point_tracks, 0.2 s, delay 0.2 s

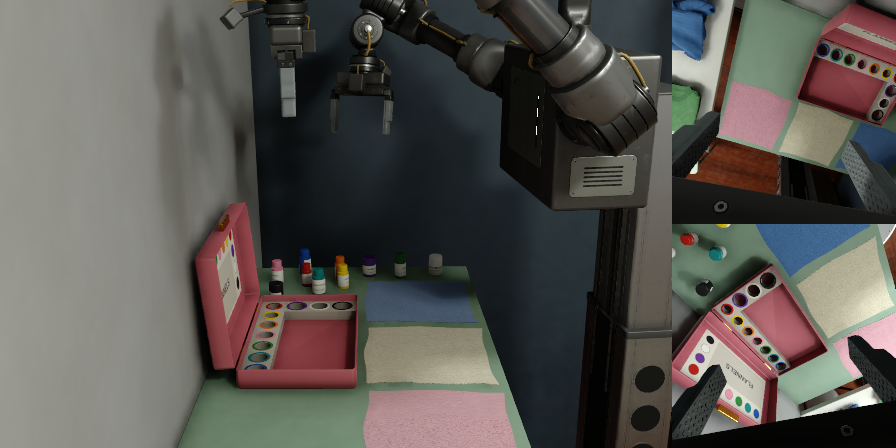R 53 -210 1648, -6 100 7, 92 8 -38, 110. L -74 -191 1184, 2 95 30, -6 -29 95, 110. Camera 723, -2 -95 -30
0: (362.5, 72.4, 1.639)
1: (331.8, 126.5, 1.672)
2: (387.0, 128.6, 1.623)
10: (284.6, 23.9, 1.148)
11: (288.1, 96.8, 1.246)
12: (287.7, 108.4, 1.122)

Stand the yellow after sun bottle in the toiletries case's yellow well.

0: (354.1, 93.8, 1.667)
1: (335.3, 147.8, 1.729)
2: (362.5, 147.2, 1.613)
10: (284.8, 23.7, 1.149)
11: (288.2, 96.7, 1.246)
12: (287.9, 108.2, 1.122)
